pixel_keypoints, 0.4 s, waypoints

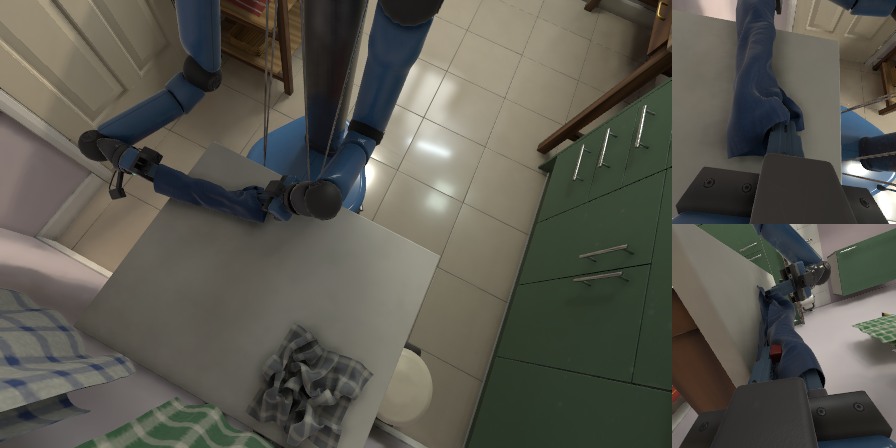R -377 -98 739, 91 41 -3, 4 -17 -99, 28. L -183 -67 760, -71 -9 70, 44 -83 34, 2. Base. Camera 1521, 8 -30 -95

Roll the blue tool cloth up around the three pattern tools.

R300408499348441495340435505 L464464494435459492432467495 B500500500
